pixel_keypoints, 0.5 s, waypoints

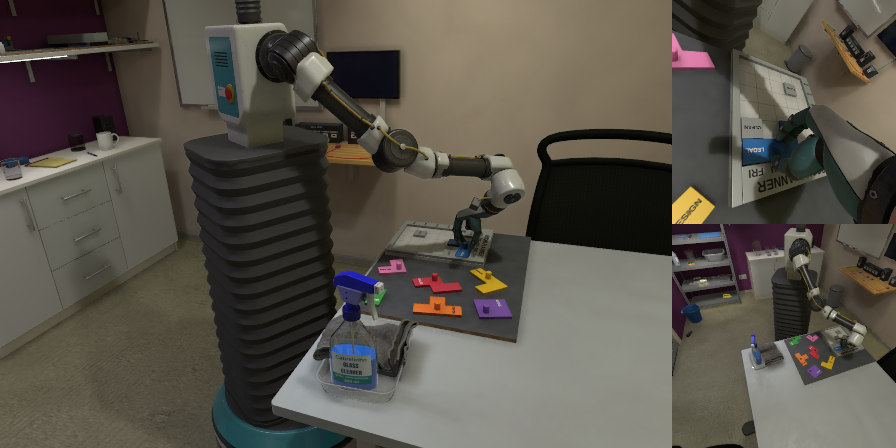R 379 54 1418, 2 91 41, -57 -32 76, 22, tips 15 28 124, 24 65 125, 6 65 125, -10 41 63, -22 40 58. Base. Camera 664, -5 -92 -38

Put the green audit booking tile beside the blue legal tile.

R619460476624523475609515477t500498500i500501500m500502500r500500503l501499502 B500500500
